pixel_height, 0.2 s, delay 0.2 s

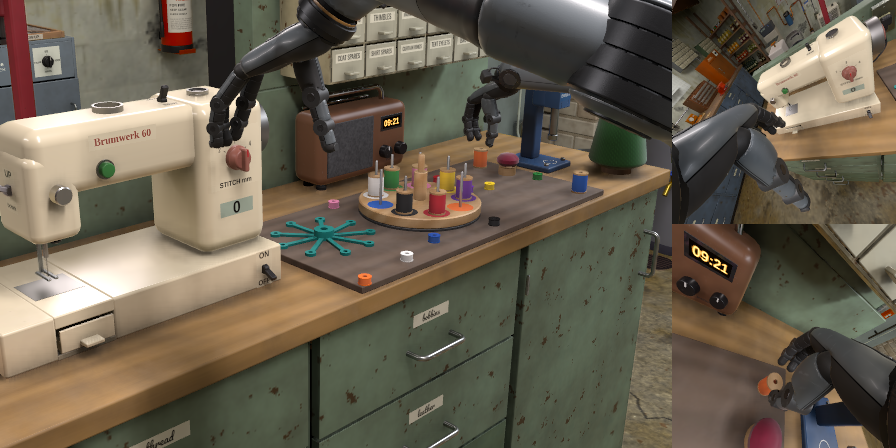R 316 459 1839, 1 100 0, -44 0 90, 40, tips 17 19 123, 26 75 125, 6 75 125, -13 40 67. L -62 242 964, 0 100 0, 95 0 -31, 96, tips 17 13 122, 29 -106 123, 6 -107 125, -18 -107 121. Camera 538, 0 34 94, 100 -1 0

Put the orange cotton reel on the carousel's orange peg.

R480144061500500500501t500501500i500500500m500500500r500500500 L278135295
